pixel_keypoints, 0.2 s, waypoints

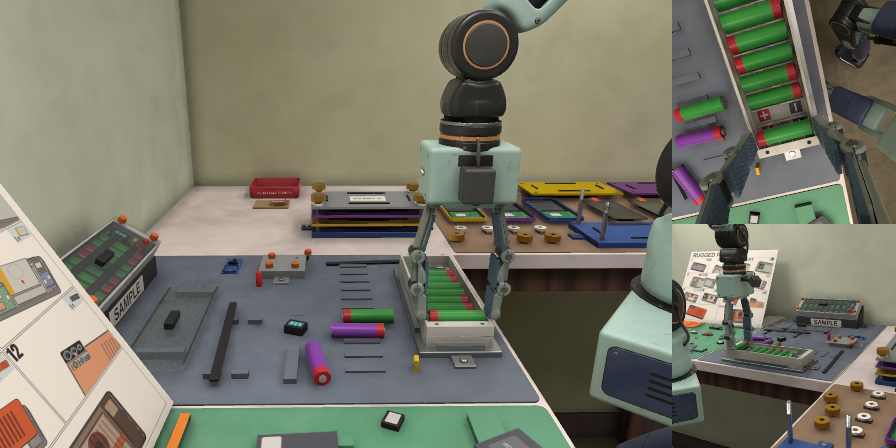R 141 88 613, 0 95 30, 100 0 2, 71. Base. Camera 1146, 0 -95 -30

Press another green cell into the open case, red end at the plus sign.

R627455497 B500500500
